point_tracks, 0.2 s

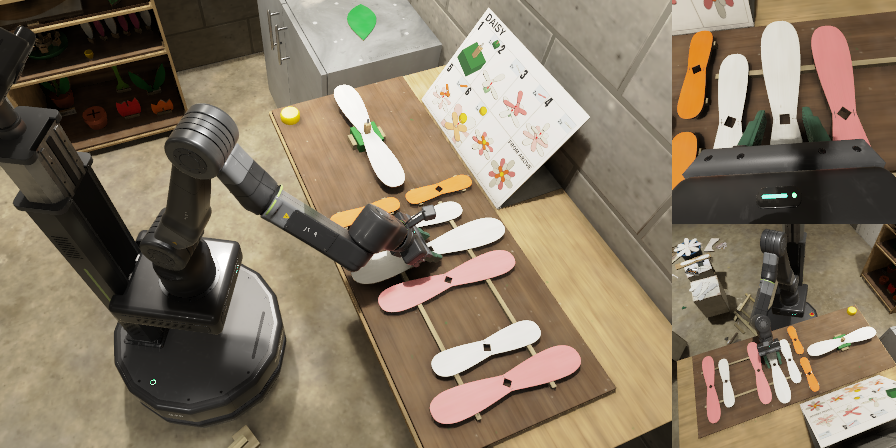R 216 54 1194, 63 21 75, 36 77 -52, 52. Base. Camera 1873, 1 -56 -83
0: (401.5, 236.6, 1.104)
1: (422.2, 234.1, 1.213)
2: (436.5, 259.1, 1.176)
base: (0.000, 0.000, 0.000)

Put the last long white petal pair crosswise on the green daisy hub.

0: (401.0, 236.5, 1.105)
1: (426.0, 240.7, 1.203)
2: (432.3, 251.7, 1.186)
